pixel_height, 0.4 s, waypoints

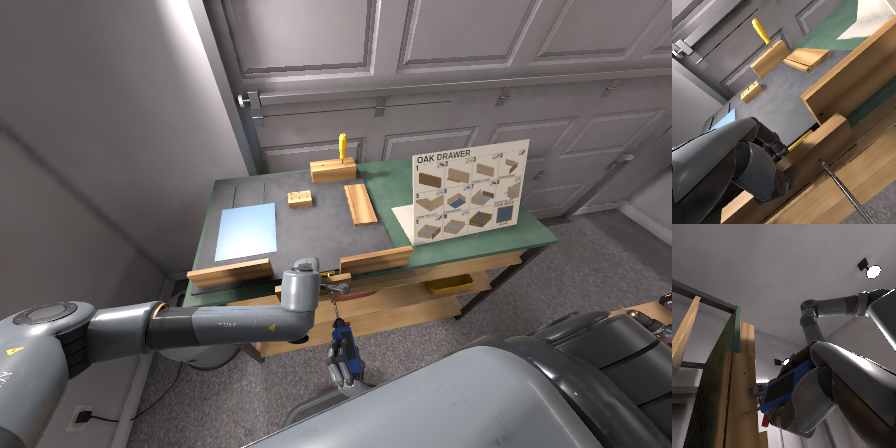R 18 638 147, -20 -8 98, -80 -57 -20, 36, tips 17 20 123, 26 71 125, 6 76 124, -14 67 121. L -63 603 300, 1 100 -1, 13 -1 -99, 11, tips 17 -33 123, 25 -61 124, 6 -61 124, -14 -60 121. Base. Camera 635, 0 75 66, 100 0 0

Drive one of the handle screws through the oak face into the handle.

R342345000500500500485t505543482i498470489m499480492r500499499 L313283032500500500489t507458476i498526488m500513493r499506498 B500500500
